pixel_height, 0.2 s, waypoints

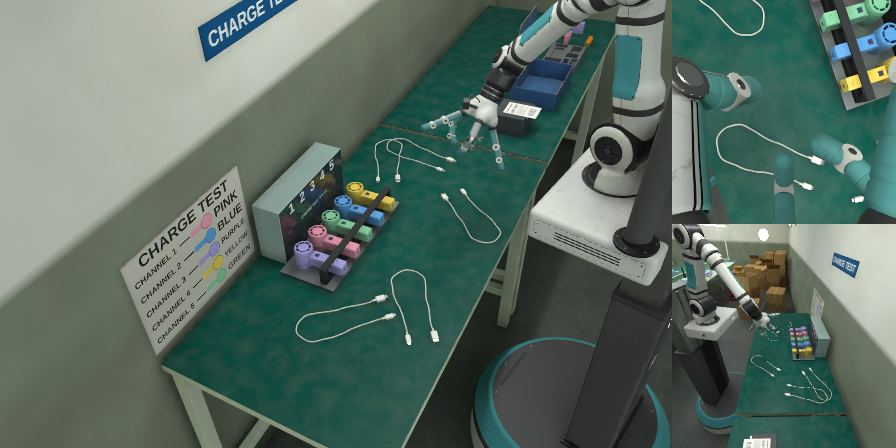R 263 933 1361, -50 81 -30, 8 38 92, 50, tips 0 -40 142, 113 -37 129, 17 24 133, -17 24 133, -113 -37 129. Base. Camera 1218, -5 65 76, 100 7 0

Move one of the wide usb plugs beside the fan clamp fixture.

R452161263499490489486t500510490i500500500m497495499r503495499l500500500
